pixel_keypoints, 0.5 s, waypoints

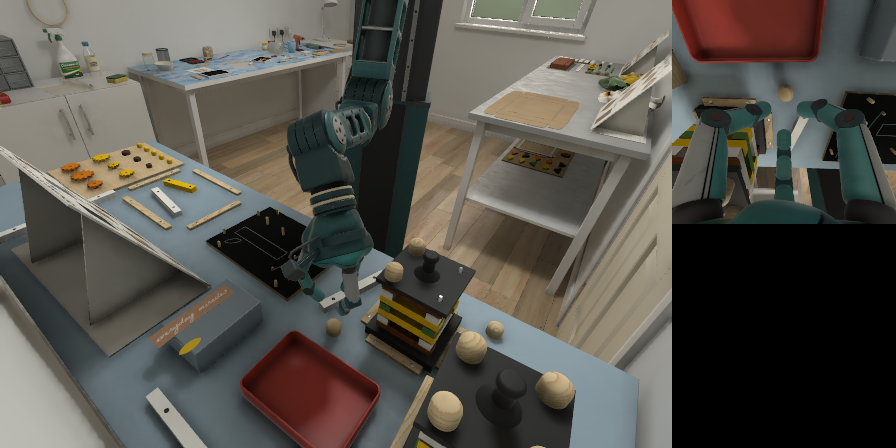R 0 112 548, -1 81 58, -40 -54 74, 35, tips 0 -26 152, 22 13 152, -22 13 152. Base. Camera 501, 3 -81 -58

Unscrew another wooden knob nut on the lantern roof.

R544420370550552378537513400t500500500i500501500m500500500 B500500501
